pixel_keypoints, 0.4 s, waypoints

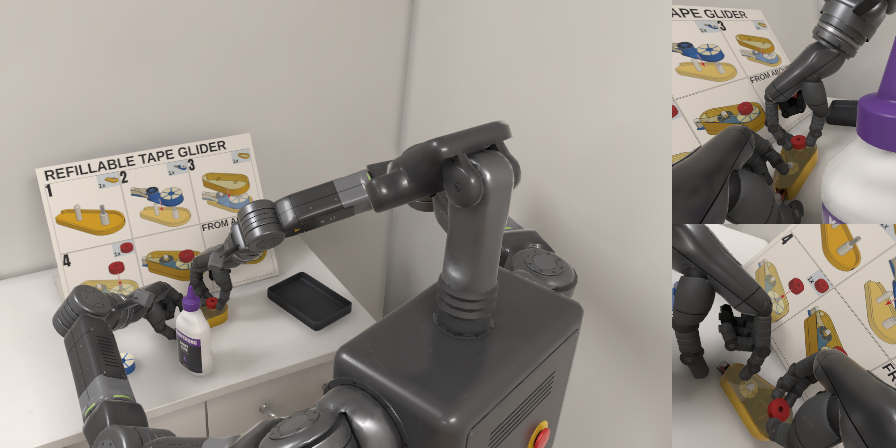R -233 145 1411, -4 86 51, -86 -29 42, 18, tips 16 30 124, 24 62 125, 6 62 125, -10 40 59, -21 40 54. L -281 183 1359, 51 62 59, -9 73 -68, 19, tips 15 -23 124, 15 -70 125, 6 -44 74, -10 -40 66, -21 -39 60. Camera 894, 5 -86 -51

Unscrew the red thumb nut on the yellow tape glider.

R374533501383613505370610496t500501500i500500500m500500500r500501499l500500500 L304596503345664503349642500t500500500i500503500m500500500r500500500l500500500
